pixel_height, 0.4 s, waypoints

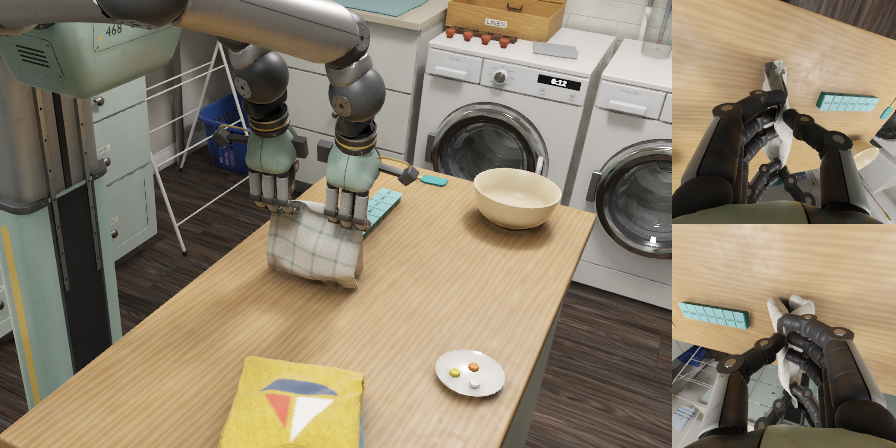R 61 557 999, 6 96 28, -34 28 -90, 0, tips 0 -7 143, 23 6 145, 0 11 147, -23 6 145. L -51 557 1039, 14 96 25, 33 -28 90, 2, tips 0 8 143, 23 -7 145, 0 -13 146, -23 -8 145. Base. Camera 708, 3 50 87, 100 -6 0

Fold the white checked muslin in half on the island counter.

R350222144t500505498i500500500m500494498r500501500 L278206144500500500498t500496498i500500500m500506498r500501499 B500500500
